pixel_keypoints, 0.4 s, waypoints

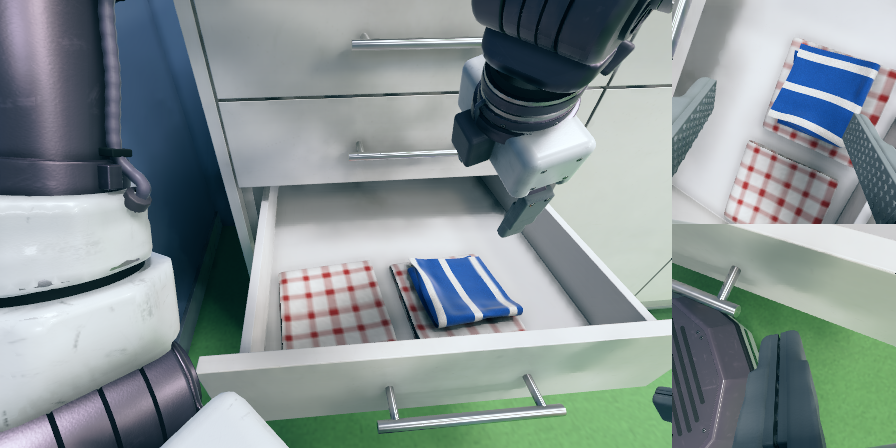R 303 170 313, -42 24 88, 77 -42 48, 0. L 169 -40 360, 24 37 90, 25 87 -43, 90. Head 40 41. Camera 415, 0 -75 -66

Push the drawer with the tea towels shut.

R907771655773741604780719607 L679336501 E500500
